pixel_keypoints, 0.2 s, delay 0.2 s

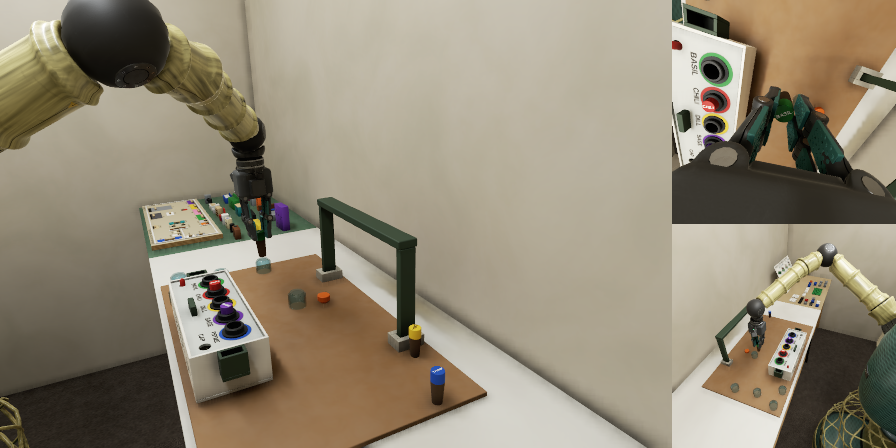R -185 14 1081, 7 95 30, 90 -19 38, 21. Base. Camera 538, -5 -95 -30

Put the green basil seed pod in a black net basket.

R376439462376517464391513462 B500500500
